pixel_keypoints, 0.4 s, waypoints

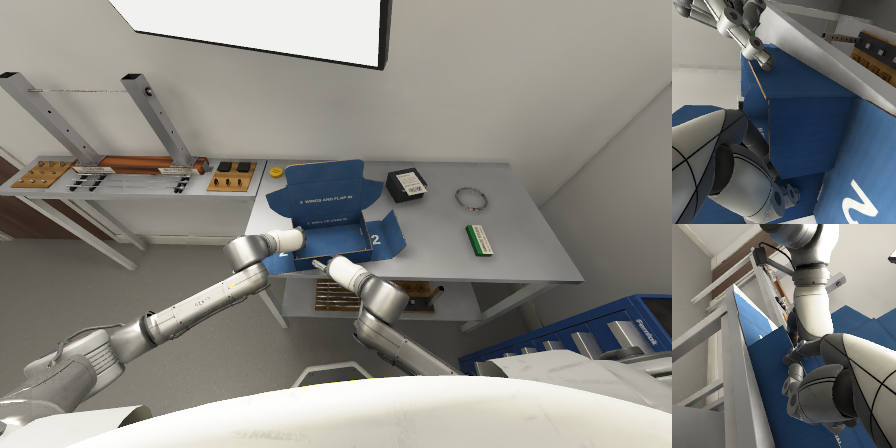R 1 148 720, -8 16 98, -80 -60 4, 0, tips 27 85 102, 31 123 129, 5 44 71, -11 40 64. L -138 42 801, -7 -18 98, -99 8 -6, 0, tips 17 -43 133, 18 -55 135, 7 -48 68, -11 -47 60. Base. Head -6 53. Camera 1489, 0 -60 -80

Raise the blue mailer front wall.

R503571506502573505497567505t500500500i498497502m501499499r500500500 L455534516456521514462521514t505463480i508537477m500501500r500501500 B500500500
